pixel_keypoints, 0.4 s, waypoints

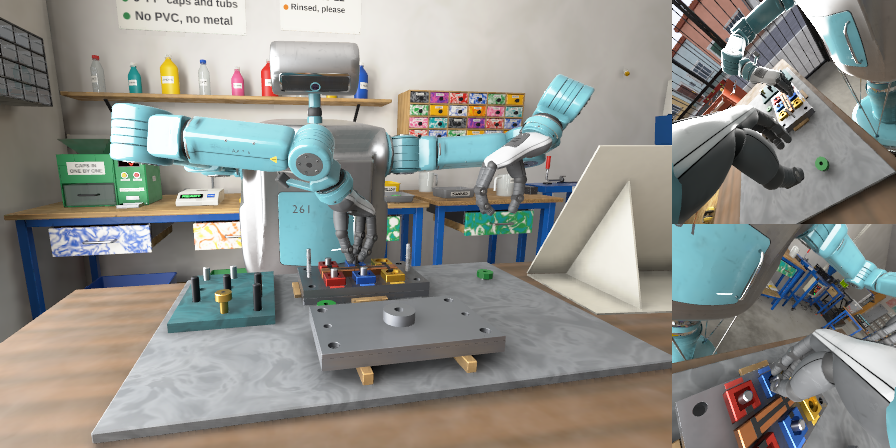R 35 57 683, 1 97 25, 76 -17 63, 4, tips 14 37 124, 24 56 126, 6 56 125. L 308 -33 678, 0 98 19, 96 -5 26, 41, tips 15 -18 124, 23 -74 126, 7 -74 125. Base. Camera 1136, 0 -98 -19

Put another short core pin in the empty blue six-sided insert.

R514435495509533490521526498t500494500i500507499m500506500 L668375500t499501500i500500500m500500500 B500500500
